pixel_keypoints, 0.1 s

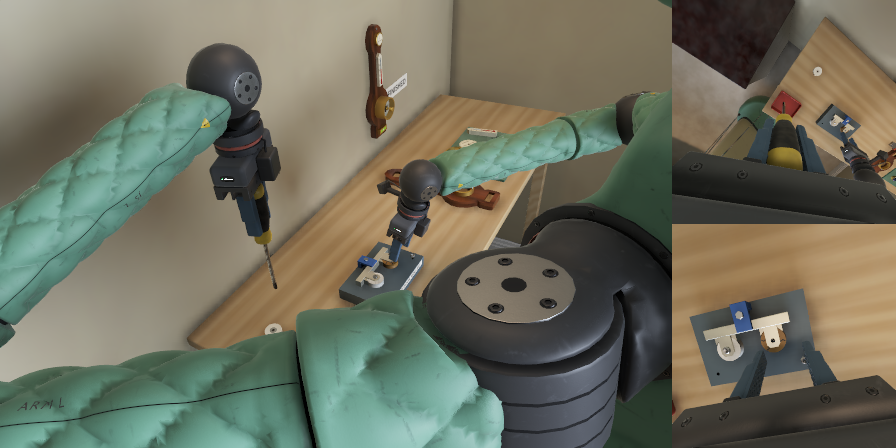R 151 58 1169, -12 71 69, 54 -54 64, 50. L -113 -6 720, 10 79 61, 19 -62 76, 29. Camera 848, -10 -79 -61

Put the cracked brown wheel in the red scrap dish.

R572489494549552500563526499 L404384500424485485420498516
